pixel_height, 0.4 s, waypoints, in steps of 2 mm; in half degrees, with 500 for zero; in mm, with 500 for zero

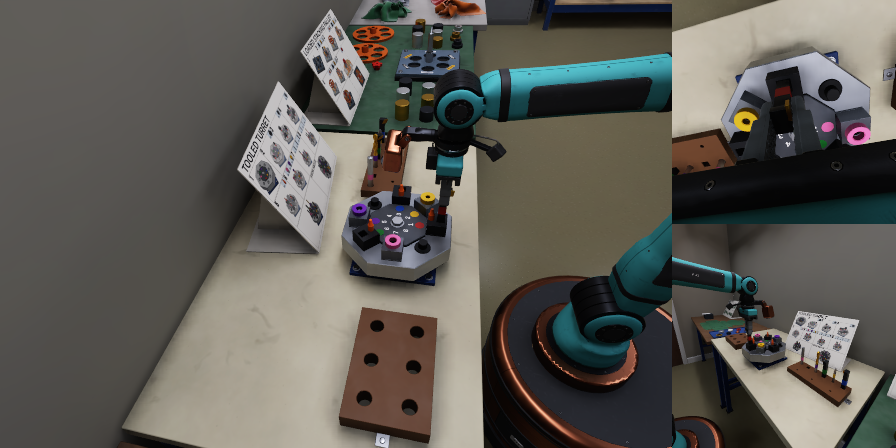R 191 585 678, 0 100 0, -23 0 -97, 17. Camera 1573, -5 69 72, 100 7 0

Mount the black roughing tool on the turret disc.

R443199488500500500490
